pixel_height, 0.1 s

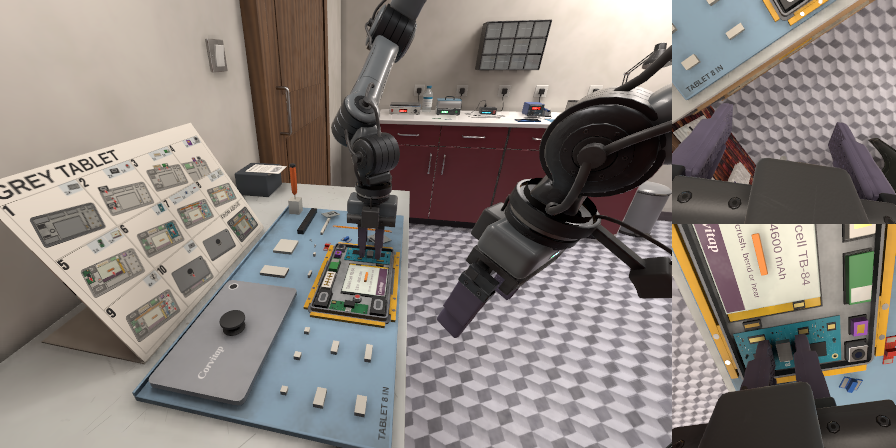R 69 365 568, 0 100 1, -98 0 21, 22. L 167 257 285, -16 96 23, 82 0 58, 94. Base. Camera 395, -1 47 88, 100 1 0

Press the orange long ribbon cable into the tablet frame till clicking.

R369249030500500500505 L479301138 B500500500
